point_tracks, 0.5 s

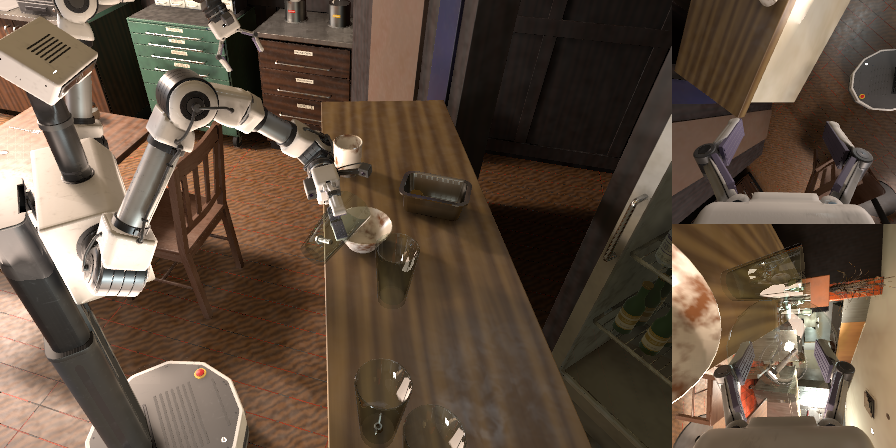R 9 1 993, 27 78 -56, -5 -57 -82, 76. L -258 -467 1403, 47 77 43, -82 57 -11, 96. Camera 779, 0 -75 -66
0: (324.2, 179.9, 1.060)
1: (340.5, 236.2, 1.033)
2: (338.6, 209.3, 0.954)
10: (221.2, 20.8, 1.352)
11: (228.2, 71.1, 1.397)
12: (262.1, 49.7, 1.410)

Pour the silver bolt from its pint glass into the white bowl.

0: (332.2, 182.7, 1.089)
1: (341.9, 231.7, 1.025)
2: (350.9, 198.0, 0.974)
